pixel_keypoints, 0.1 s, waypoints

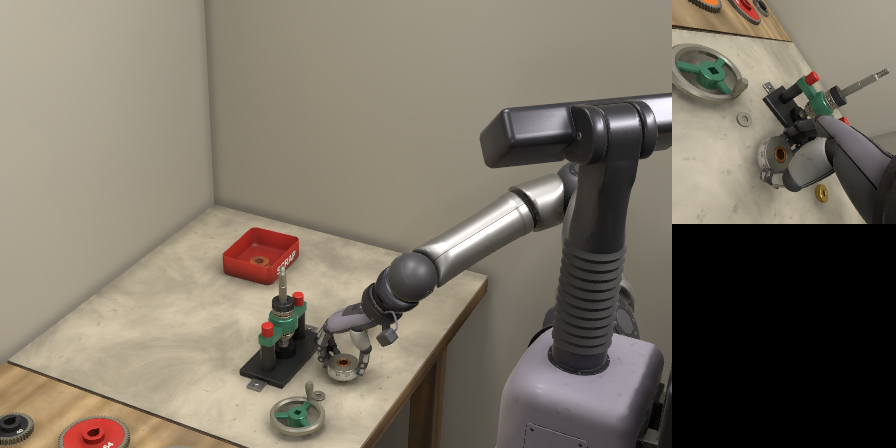R 12 214 1632, -1 87 48, -91 -21 36, 41, tips 12 14 104, 17 67 105, 3 67 105, -10 61 102. Base. Camera 1848, 1 -88 -48

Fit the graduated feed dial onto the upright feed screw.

R508596495521701497493690494t503533490i499478495m500489498r500500500 B500500500
